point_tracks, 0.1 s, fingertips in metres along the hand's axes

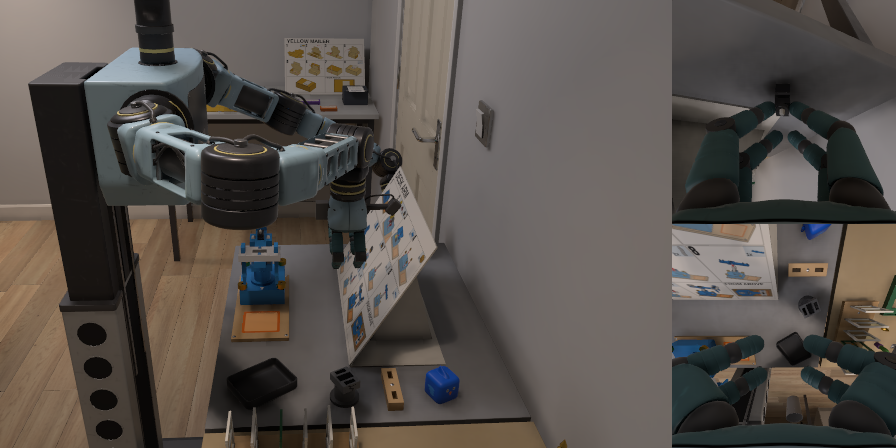R 17 72 1085, -2 90 43, 7 43 -90, 33, tips 19 -25 109, 19 25 109, -19 25 110, -19 -25 109. L 181 51 1610, 21 97 -12, 92 -15 36, 13, tips 19 13 131, 19 -16 131, -19 -9 131, -19 12 131. Base. Camera 1572, 2 -90 -43
0: (346.2, 201.7, 1.034)
1: (343.1, 256.7, 1.109)
2: (345.7, 271.4, 1.061)
3 thumb: (0.019, -0.025, 0.109)
4 index: (0.019, 0.025, 0.109)
5 middle: (-0.019, 0.025, 0.110)
6 ring: (-0.019, -0.025, 0.109)
10: (394.0, 198.4, 1.625)
11: (409.4, 241.5, 1.616)
12: (398.5, 243.5, 1.604)
13 thumb: (0.019, 0.013, 0.131)
14 index: (0.019, -0.016, 0.131)
15 middle: (-0.019, -0.009, 0.131)
16 ring: (-0.019, 0.012, 0.131)
base: (0.000, 0.000, 0.000)

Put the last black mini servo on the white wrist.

0: (346.2, 201.5, 1.034)
1: (342.9, 256.6, 1.109)
2: (345.5, 271.3, 1.061)
10: (394.0, 198.4, 1.625)
11: (409.2, 241.5, 1.616)
12: (398.7, 243.5, 1.605)
13 thumb: (0.019, 0.012, 0.131)
14 index: (0.019, -0.015, 0.130)
15 middle: (-0.019, -0.005, 0.131)
